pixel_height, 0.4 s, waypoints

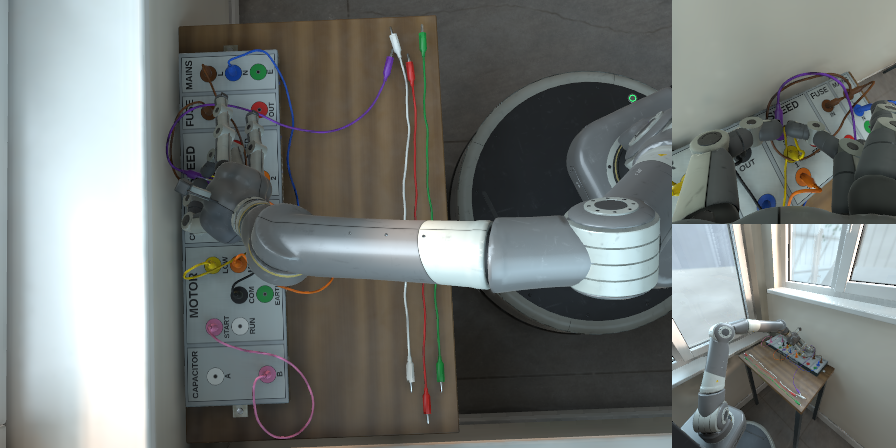R -222 1286 224, -51 73 45, 48 -19 86, 2, tips 0 -14 156, 30 115 165, 0 11 159, -30 113 166. Base. Camera 1373, -1 99 12, 100 1 0

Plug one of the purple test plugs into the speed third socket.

R196174087487484489512t500494502i500510492m500506501r500511492 B500500500
